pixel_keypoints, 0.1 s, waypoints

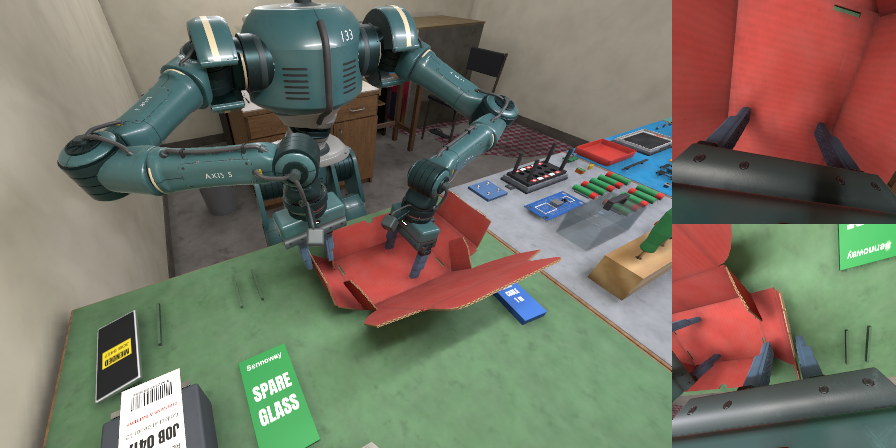R -33 63 569, 10 74 67, -90 36 -26, 32. L 152 78 700, -11 80 59, -43 -58 70, 90. Base. Camera 1330, -1 -77 -64

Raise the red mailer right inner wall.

R465459475498525487453551467 L577493512550531513579580508 B501501500
